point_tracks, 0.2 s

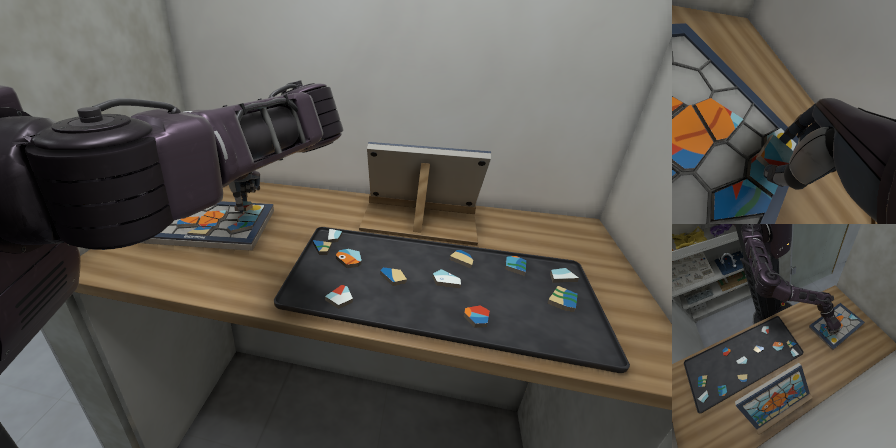R -228 -52 937, 0 86 51, 1 -51 86, 18, tips 12 18 104, 12 59 105, 6 38 53, -8 35 47, -18 35 43. Base. Camera 1307, 0 -87 -50
0: (235.0, 155.3, 0.875)
1: (240.0, 205.6, 0.921)
2: (243.4, 198.3, 0.953)
3: (0.012, 0.018, 0.104)
4: (0.012, 0.059, 0.105)
5: (0.006, 0.038, 0.053)
6: (-0.008, 0.035, 0.047)
7: (-0.018, 0.035, 0.043)
base: (0.000, 0.000, 0.000)

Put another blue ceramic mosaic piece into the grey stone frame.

0: (224.9, 158.7, 0.892)
1: (231.0, 206.3, 0.945)
2: (232.6, 202.0, 0.964)
3: (0.014, 0.028, 0.103)
4: (0.014, 0.049, 0.103)
6: (-0.008, 0.035, 0.048)
7: (-0.018, 0.036, 0.043)
